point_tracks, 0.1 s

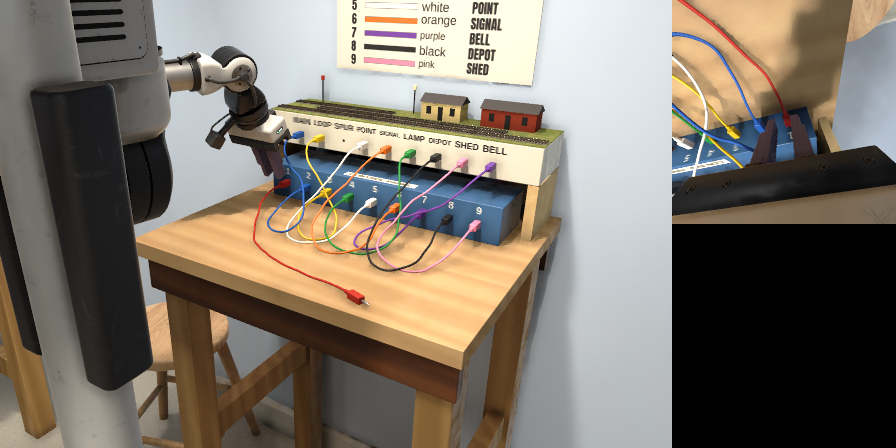R -122 -105 1123, 23 69 68, -83 -23 51, 20. Base. Camera 407, 1 -92 -38
0: (252.2, 118.7, 1.041)
1: (280.4, 171.0, 1.113)
2: (264.6, 167.3, 1.133)
base: (0.000, 0.000, 0.000)

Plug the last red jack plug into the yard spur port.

0: (244.7, 110.2, 1.009)
1: (273.4, 166.6, 1.076)
2: (259.2, 161.6, 1.099)
